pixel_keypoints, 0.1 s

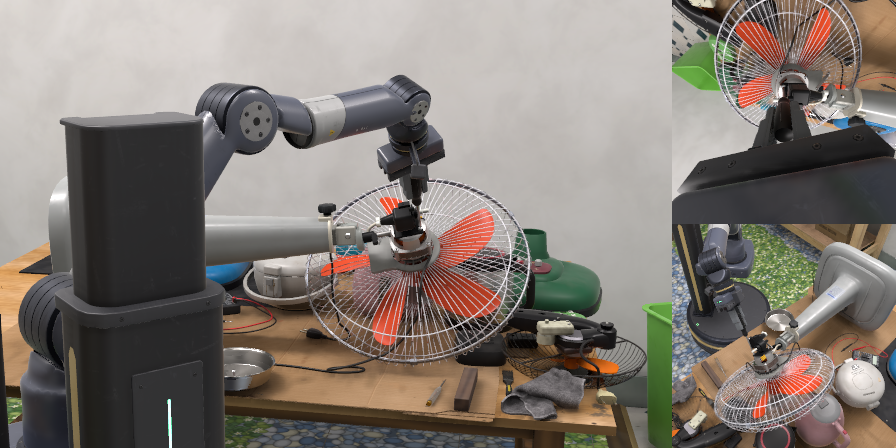R 146 -65 1761, 14 62 77, -89 41 -17, 21. Camera 683, 1 -98 -22

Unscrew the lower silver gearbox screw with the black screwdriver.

R572379500583445497572445503
